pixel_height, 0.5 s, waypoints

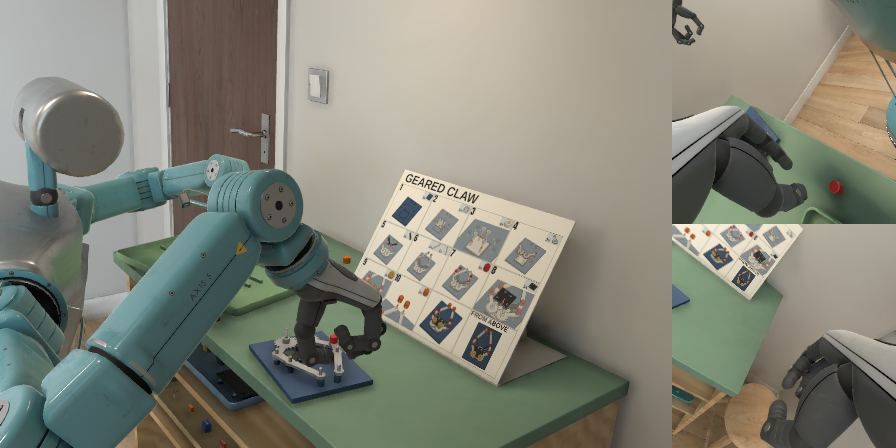R 21 367 654, 0 100 0, 90 0 44, 8, tips 18 30 107, 18 63 108, 6 43 74. L -183 501 1172, 1 100 0, -28 1 96, 10, tips 15 -29 124, 15 -65 125, 7 -43 74. Base. Camera 574, 1 30 95, 100 -5 0

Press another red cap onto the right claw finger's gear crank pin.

R339363208500500500500t500499500i500500500m500500500 L222292056500507501501t500500500i500500500m500500500 B500500500
